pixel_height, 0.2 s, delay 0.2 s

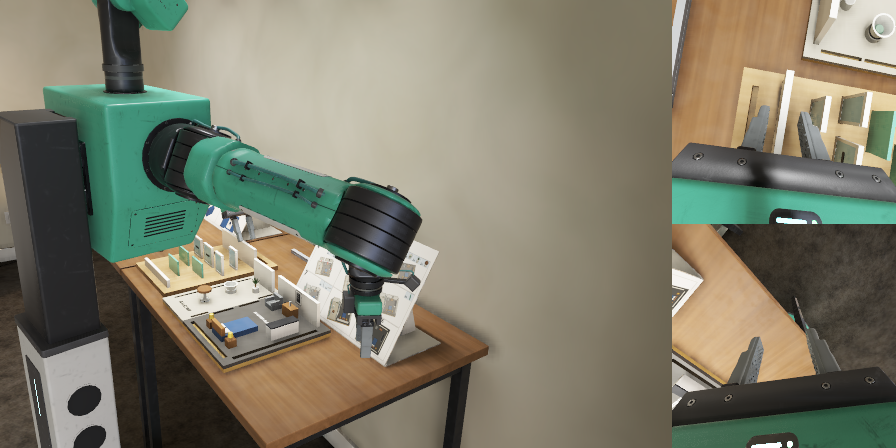R 75 603 988, 0 100 0, 10 0 -99, 52. L -271 650 1695, 28 88 -38, -81 0 -59, 34. Base. Camera 757, 1 33 94, 100 -3 0

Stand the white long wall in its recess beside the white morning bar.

R362342154 L245246069500500500490 B500500500
